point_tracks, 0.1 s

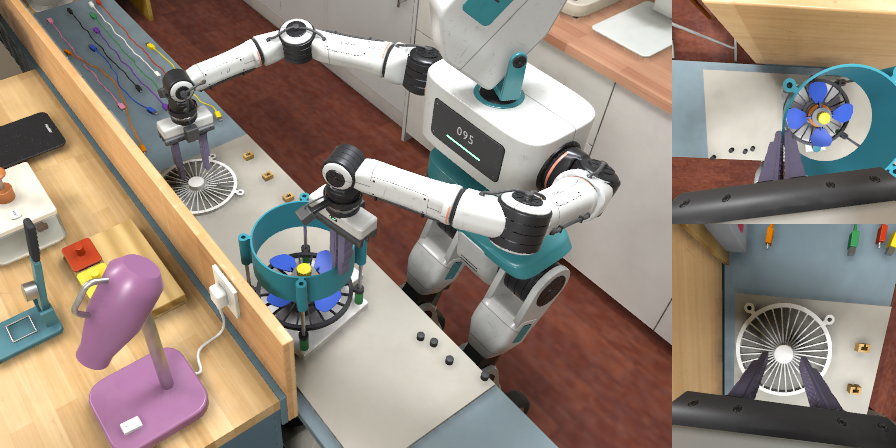R -368 -143 1788, -1 69 72, 85 -38 37, 57. L 9 82 1351, -2 69 72, -73 -50 46, 4. Base. Camera 1272, 1 -69 -72
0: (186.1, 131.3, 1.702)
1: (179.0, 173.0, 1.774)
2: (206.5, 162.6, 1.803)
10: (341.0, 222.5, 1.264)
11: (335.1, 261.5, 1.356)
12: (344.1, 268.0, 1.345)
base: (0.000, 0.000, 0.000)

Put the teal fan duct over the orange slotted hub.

0: (186.2, 131.3, 1.702)
1: (179.1, 173.0, 1.774)
2: (206.6, 162.6, 1.803)
10: (341.3, 230.6, 1.278)
11: (335.8, 268.9, 1.370)
12: (343.2, 274.4, 1.361)
